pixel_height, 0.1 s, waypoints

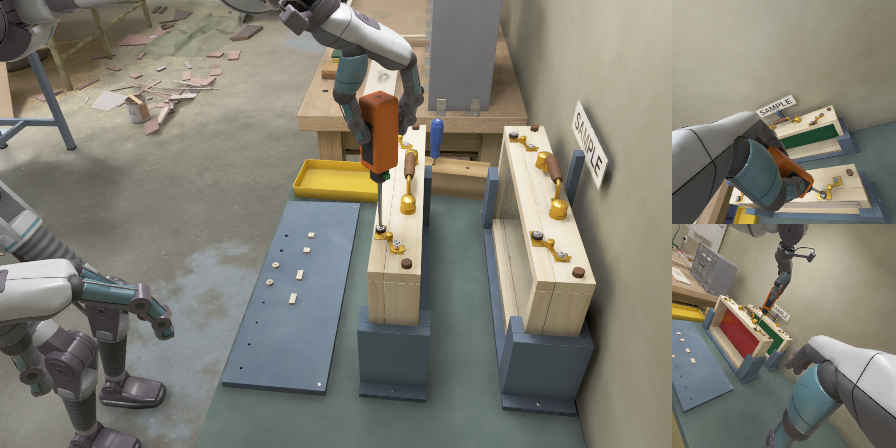R -283 436 359, 27 96 11, 90 -29 33, 119, tips 21 -14 152, 30 130 154, 6 130 155. L 37 348 666, -1 100 4, -97 0 -24, 32, tips 36 -33 152, 28 -90 155, 5 -82 153. Base. Camera 783, -4 62 79, 100 6 0

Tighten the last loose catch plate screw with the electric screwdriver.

R098350346t500500500 L377124433500490500485t497467489i501528492m501509497 B500500500
